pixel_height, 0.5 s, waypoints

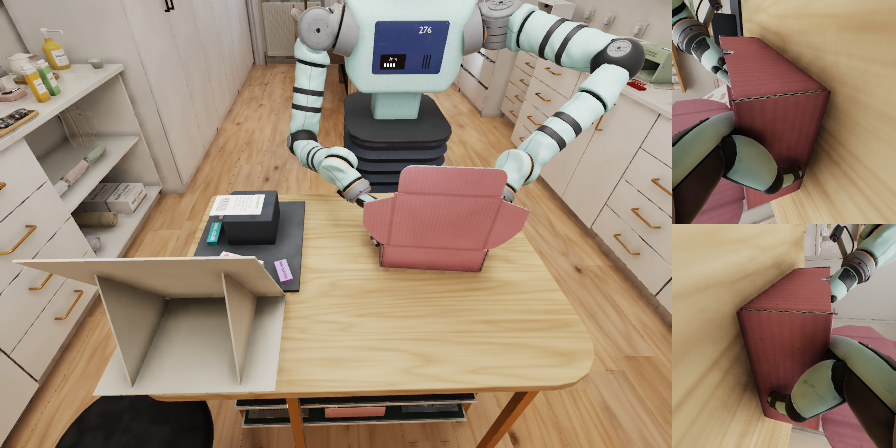R 104 541 586, 0 74 -67, 99 -9 -10, 8, tips 12 31 102, 17 50 103, 4 55 104. L 316 544 572, 3 75 -67, 100 -3 1, 6, tips 14 -32 104, 17 -50 105, 4 -50 105. Base. Camera 565, 0 64 77, 100 0 0

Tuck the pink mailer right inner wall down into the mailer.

R380243022500497515492t502506499i500499500m500499500 L474247020500500500494t502491497i500504499m500504499 B500500500
